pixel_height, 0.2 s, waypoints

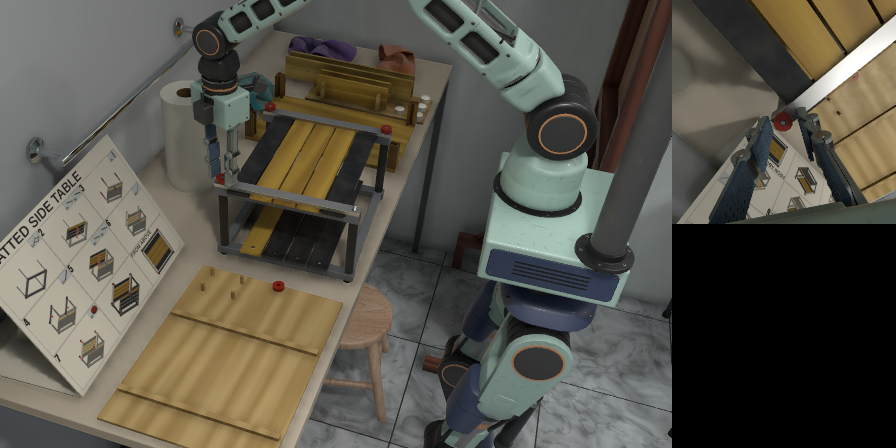R -164 841 1182, 0 100 0, 75 0 -66, 34. Camera 1049, 4 63 78, 100 -7 0

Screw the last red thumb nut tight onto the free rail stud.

R221164222500500500507
